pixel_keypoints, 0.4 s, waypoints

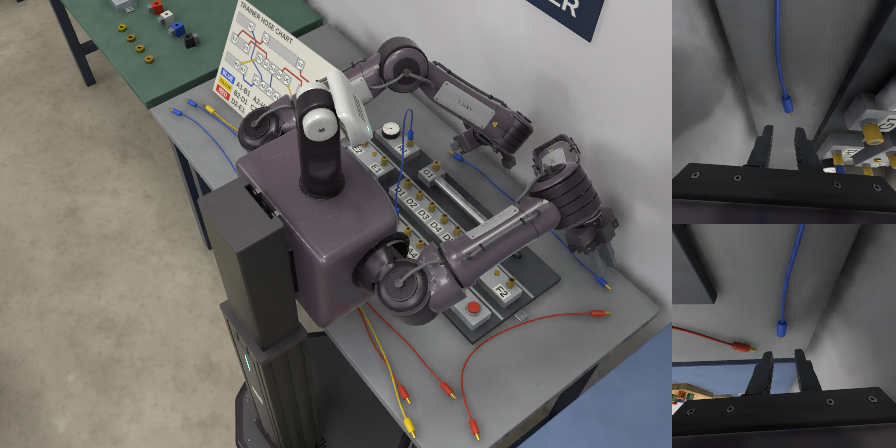R 583 93 1490, 45 83 33, 74 -55 37, 26. L 311 -202 1720, -29 9 95, -84 46 -30, 26. Base. Camera 1333, -4 -59 -80

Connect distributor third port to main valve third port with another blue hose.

R745512523756588522769570522 L644381520 B500500500
